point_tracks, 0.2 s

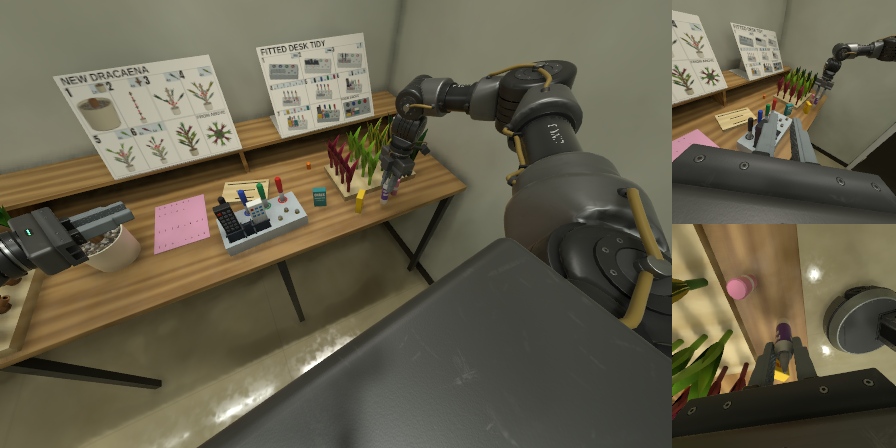R 172 -129 801, -12 66 74, 45 70 -55, 24. L -395 -21 439, 60 -48 64, 79 48 -38, 19. Base. Head -32 52. Camera 660, 0 -62 -79
0: (397.6, 153.0, 0.713)
1: (382.6, 180.6, 0.814)
2: (390.1, 188.6, 0.789)
10: (26.6, 247.2, 0.362)
11: (124.8, 216.6, 0.432)
12: (115.2, 206.8, 0.446)
base: (0.000, 0.000, 0.000)
head: (-0.558, 0.907)

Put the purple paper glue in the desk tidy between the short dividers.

0: (388.3, 148.9, 0.679)
1: (374.1, 179.5, 0.776)
2: (381.4, 187.1, 0.752)
10: (26.1, 247.8, 0.362)
11: (124.4, 217.0, 0.432)
12: (114.8, 207.3, 0.446)
